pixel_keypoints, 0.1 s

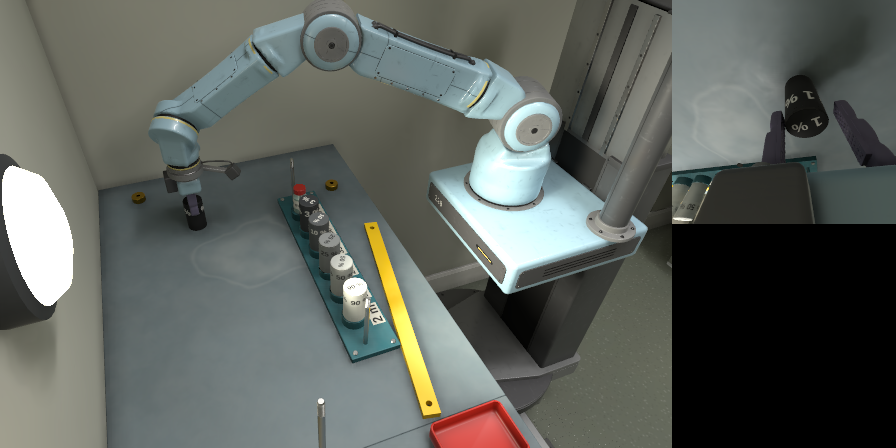R -297 -33 1063, -1 76 65, -35 -61 71, 50. Camera 736, 0 -76 -65

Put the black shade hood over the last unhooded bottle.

R347403500360487505356463496
